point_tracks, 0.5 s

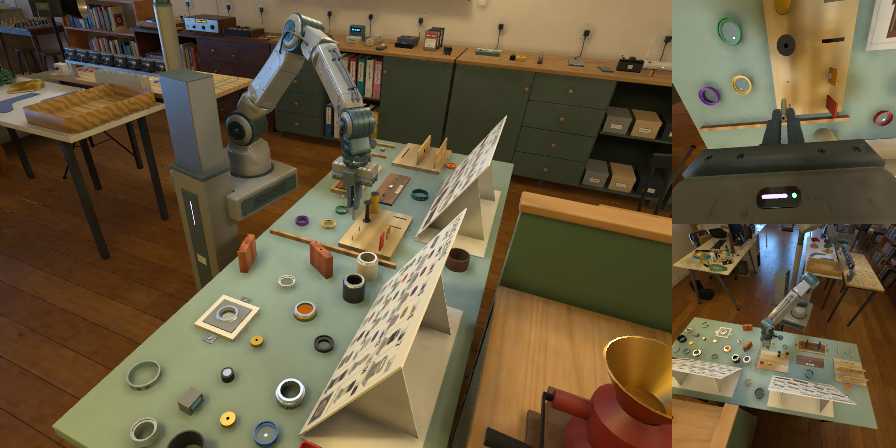R 47 -55 1125, -2 84 54, 91 24 -34, 8. Base. Camera 680, 2 -84 -54
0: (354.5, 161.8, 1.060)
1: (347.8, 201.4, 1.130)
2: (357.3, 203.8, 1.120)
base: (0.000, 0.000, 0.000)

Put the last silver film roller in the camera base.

0: (356.6, 141.2, 1.158)
1: (351.5, 179.1, 1.227)
2: (357.8, 180.5, 1.220)
